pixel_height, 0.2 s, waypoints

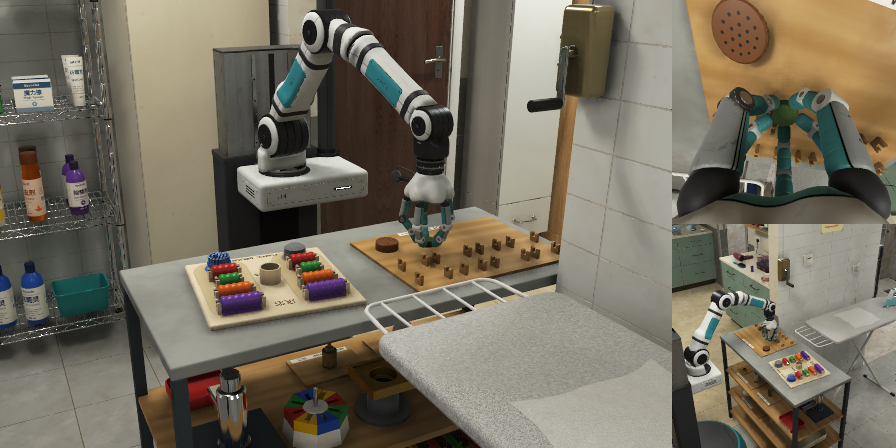R 198 548 1418, 0 100 0, 97 -1 -24, 30, tips 0 -23 146, 22 -7 147, 14 19 147, -14 19 147, -22 -7 147. Base. Camera 598, 0 34 94, 100 0 0

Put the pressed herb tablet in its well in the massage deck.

R419225079491500494485t500506498i491503496m494492496r505493496l509503496 B500500500
